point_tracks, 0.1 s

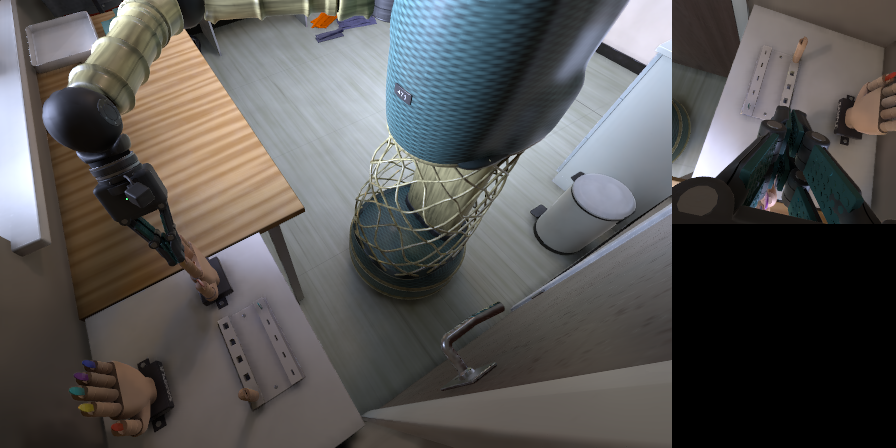R -285 46 555, 28 82 50, -86 44 -25, 1. Base. Camera 759, -2 -52 -86
0: (131.5, 189.4, 0.495)
1: (178.3, 246.6, 0.557)
2: (166.5, 252.0, 0.552)
base: (0.000, 0.000, 0.000)

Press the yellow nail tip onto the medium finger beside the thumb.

0: (134.1, 192.9, 0.507)
1: (179.9, 248.2, 0.570)
2: (168.9, 253.5, 0.565)
